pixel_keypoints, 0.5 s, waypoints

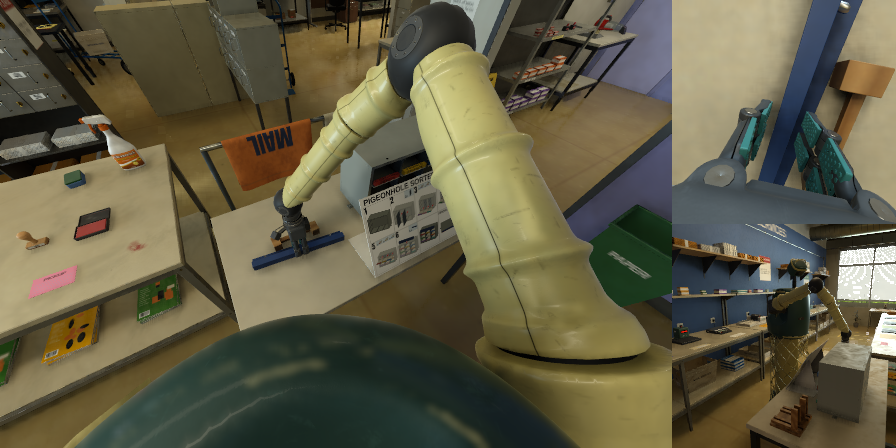R -136 84 860, 3 65 76, -38 -69 61, 42. Base. Head 8 51. Camera 767, 0 -62 -78

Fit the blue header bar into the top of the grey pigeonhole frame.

R459506516466545515461527515 B500500500 E501500
